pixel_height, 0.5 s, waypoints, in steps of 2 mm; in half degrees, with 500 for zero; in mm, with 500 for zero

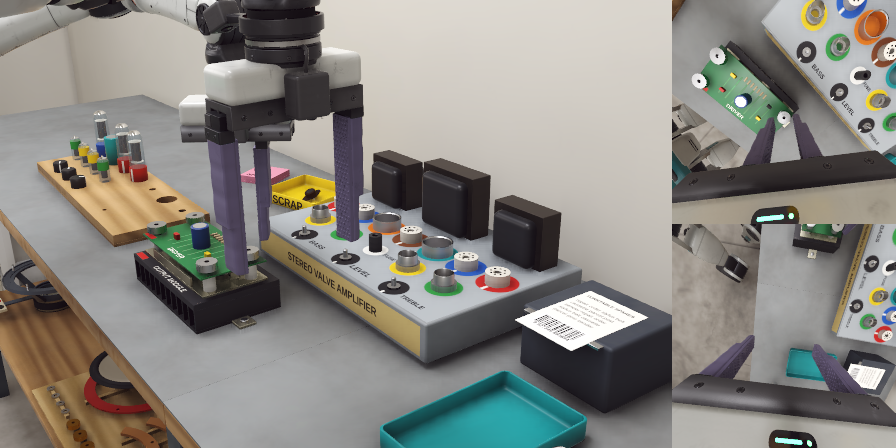R -46 271 651, 1 100 0, 82 0 57, 108. L -123 356 900, 0 100 0, 100 0 -5, 34. Camera 1288, -1 36 93, 100 3 0

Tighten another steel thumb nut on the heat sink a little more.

R294241508 L247247453500468500466
